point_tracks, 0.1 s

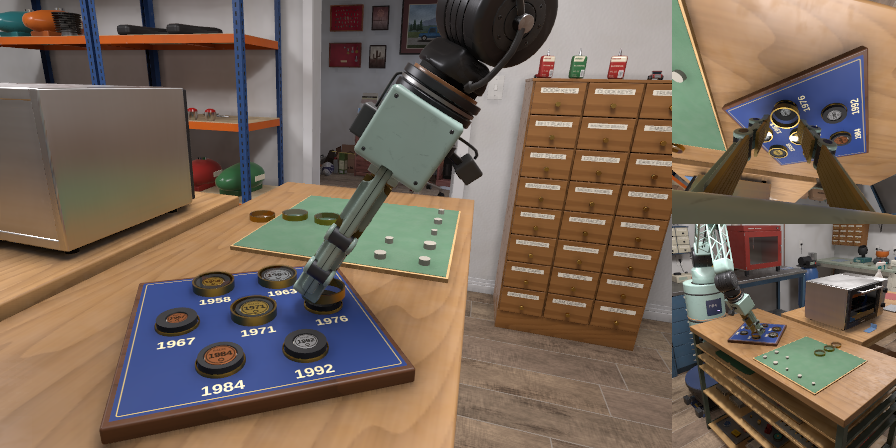R -17 58 542, -50 77 39, -26 30 -92, 56. Base. Camera 1155, 2 -95 -31
0: (371.7, 193.2, 0.495)
1: (329.6, 257.3, 0.577)
2: (312.2, 280.9, 0.508)
base: (0.000, 0.000, 0.000)

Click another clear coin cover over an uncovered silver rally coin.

0: (371.5, 196.9, 0.497)
1: (328.7, 261.5, 0.575)
2: (313.3, 282.8, 0.513)
